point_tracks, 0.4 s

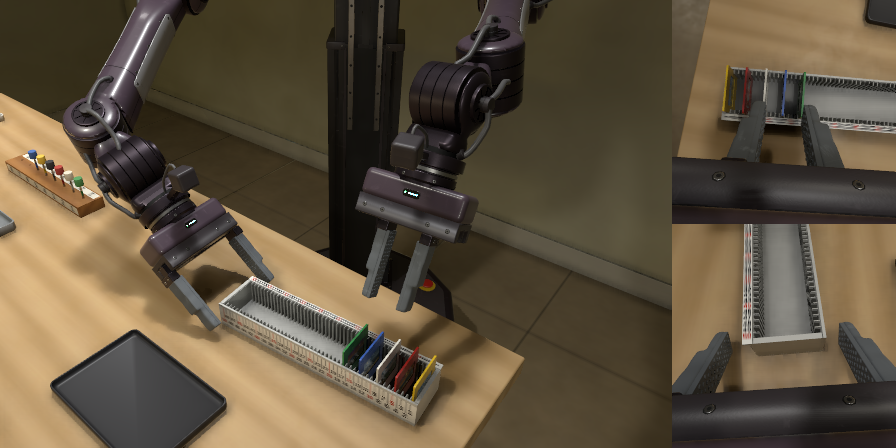R -124 92 694, 64 77 2, -56 47 -68, 90. L 56 72 576, -28 95 13, -83 -31 46, 30. Camera 490, 0 -83 -56
0: (176.5, 222.1, 0.692)
1: (265.1, 272.1, 0.732)
2: (205.9, 321.1, 0.657)
10: (422.7, 181.8, 0.561)
11: (367.6, 283.0, 0.587)
12: (409.3, 300.4, 0.564)

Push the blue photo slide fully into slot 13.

0: (150.2, 187.2, 0.688)
1: (240.7, 239.5, 0.728)
2: (178.3, 285.0, 0.652)
10: (437.5, 152.3, 0.571)
11: (370.7, 248.5, 0.604)
12: (437.3, 274.0, 0.568)
